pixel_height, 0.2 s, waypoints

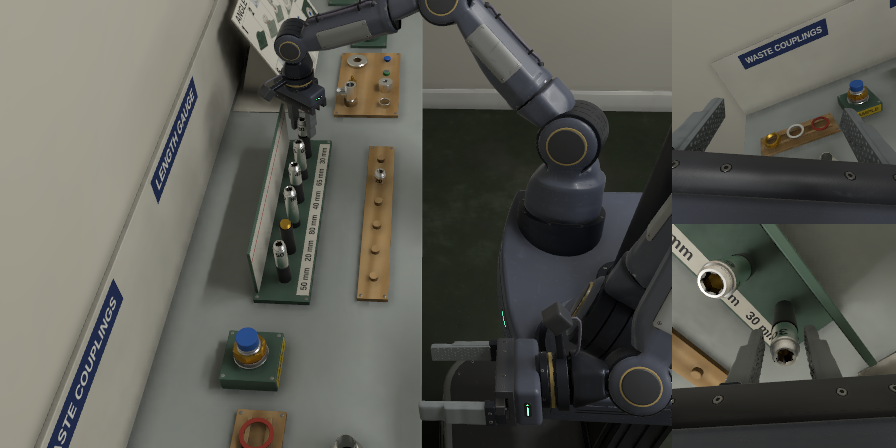R -122 950 1153, 0 100 0, -76 0 65, 37. L 84 726 395, -97 21 15, 22 43 88, 110. Base. Camera 1047, -4 74 67, 100 5 0

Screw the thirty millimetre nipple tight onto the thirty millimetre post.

R303127096500441500500 L435378321 B500500500
